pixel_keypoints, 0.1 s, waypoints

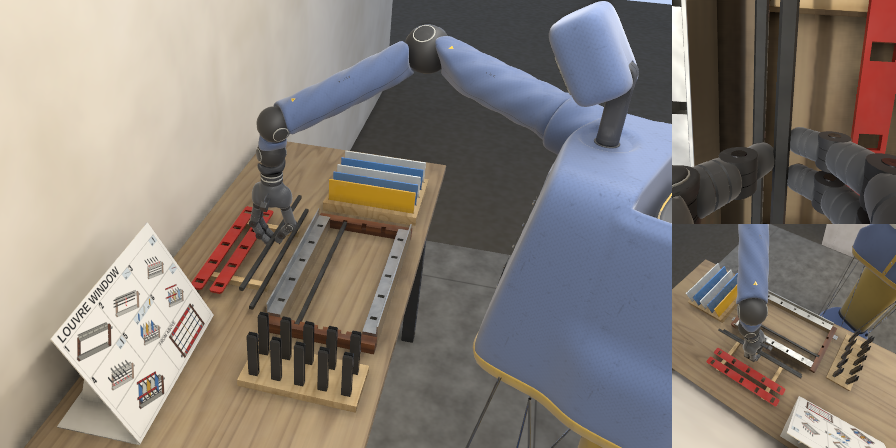R -178 32 1978, -4 83 56, -96 -18 20, 7, tips 0 -17 176, 15 12 178, -15 12 178. Base. Camera 1213, 3 -83 -55

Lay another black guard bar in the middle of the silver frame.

R445458491448513492442511491t500513495i500489495m500489496 B500500500
